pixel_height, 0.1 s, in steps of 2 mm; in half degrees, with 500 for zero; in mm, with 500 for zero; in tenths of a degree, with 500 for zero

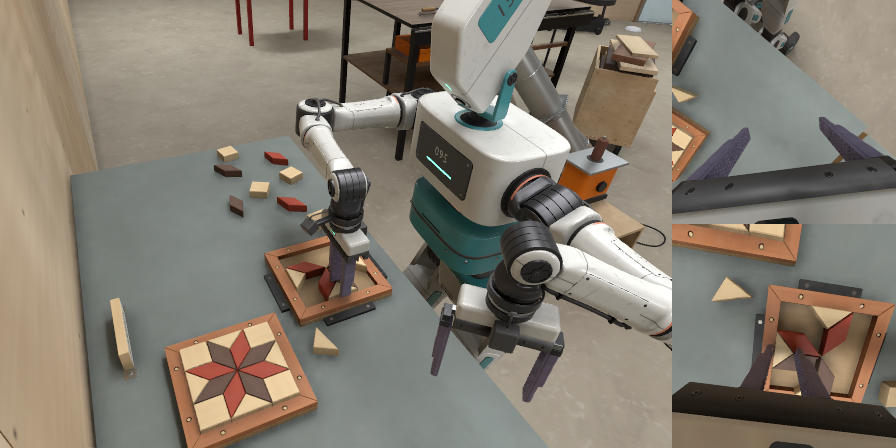R 42 748 743, -1 100 0, -44 0 90, 41. L 252 629 428, 0 100 0, 95 0 -30, 128. Base. Camera 1657, 3 62 79, 100 -4 0

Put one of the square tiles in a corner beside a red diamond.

R339281456500499500509 B500500500
